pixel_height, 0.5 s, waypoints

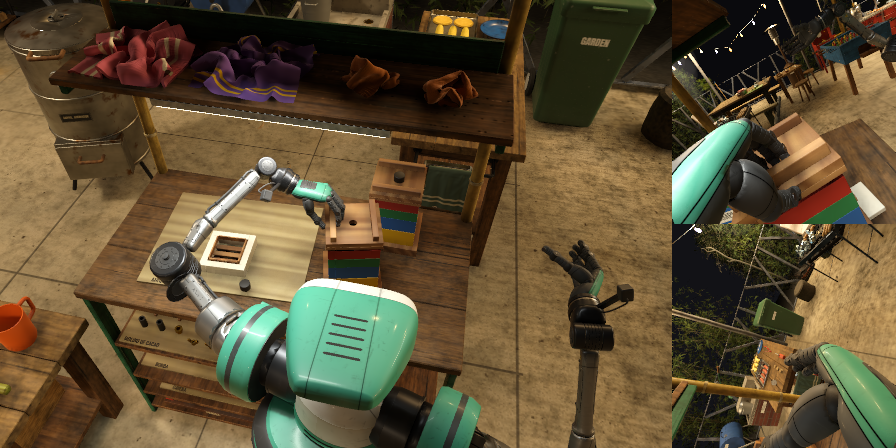R 495 867 735, -39 -10 91, 84 36 40, 96, tips 15 -12 123, 21 106 124, 4 106 125, -13 107 122, -28 104 102. L -19 1010 947, 36 90 -24, -92 39 7, 25, tips 15 -26 124, 20 -67 125, 5 -65 125, -12 -63 122, -27 -65 109. Base. Camera 1264, 0 73 68, 100 0 0

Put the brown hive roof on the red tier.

R564247397 L329224244500499500485t499479494i500511497m500504498r501506498l500501500 B500500500
